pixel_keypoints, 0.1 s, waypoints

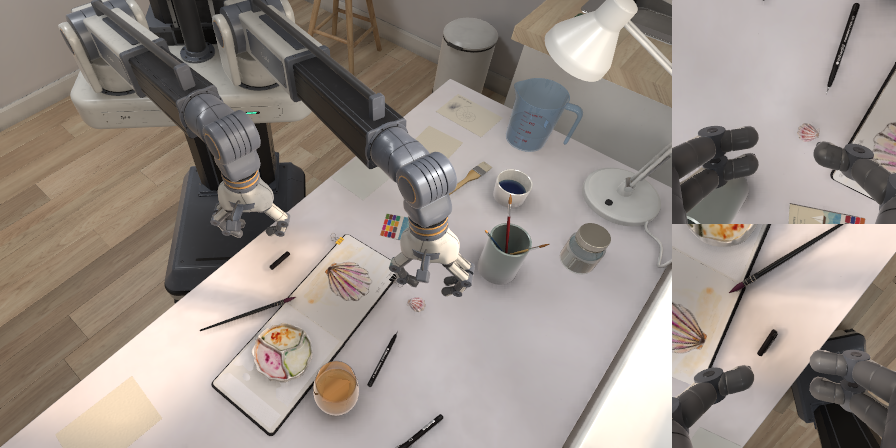R -154 16 917, 0 59 81, -99 -8 7, 41, tips 0 -32 131, 12 27 130, -12 27 130. L 169 111 852, 17 71 68, -93 -11 34, 41, tips 0 31 131, 12 -27 130, -12 -27 130. Camera 1623, -1 -60 -80

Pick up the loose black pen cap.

R423460548442526536420508550t500502498i500500500m500500500 L591563508580626504610635503t500498498i500500500m500500500
